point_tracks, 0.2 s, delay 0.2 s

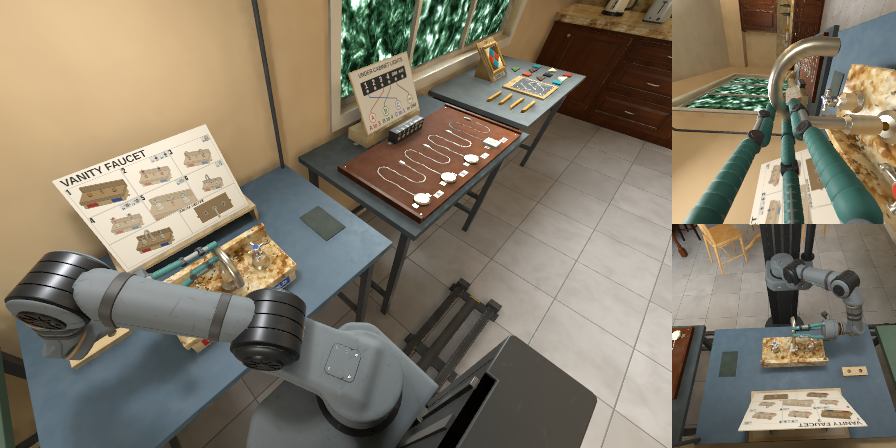R -298 64 683, 71 -52 47, 50 85 18, 24. Base. Camera 808, 0 -67 -74
0: (162.7, 279.8, 0.627)
1: (206.9, 241.7, 0.679)
2: (217.5, 256.8, 0.687)
base: (0.000, 0.000, 0.000)

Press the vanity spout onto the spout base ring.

0: (164.6, 281.9, 0.634)
1: (209.8, 246.4, 0.688)
2: (217.0, 256.6, 0.693)
